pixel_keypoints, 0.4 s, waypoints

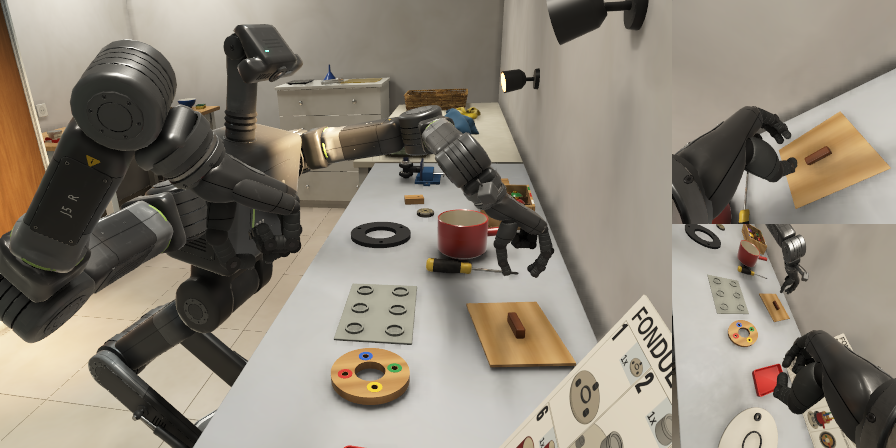R -80 48 547, 5 93 36, 85 -23 48, 1, tips 18 34 107, 19 59 108, 7 43 74, -10 40 66, -22 39 60. L 325 78 897, 5 93 36, -100 4 5, 30, tips 15 -24 124, 24 -70 125, 6 -69 125, -10 -40 67, -22 -39 60. Base. Camera 1316, -5 -93 -35

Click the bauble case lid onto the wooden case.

R413402501414569499436559503t500500500i500499500m499500499r500500500l501501499 L688473478670572478696570478t500501500i500501500m500500500r500500499l500500499 B500500500
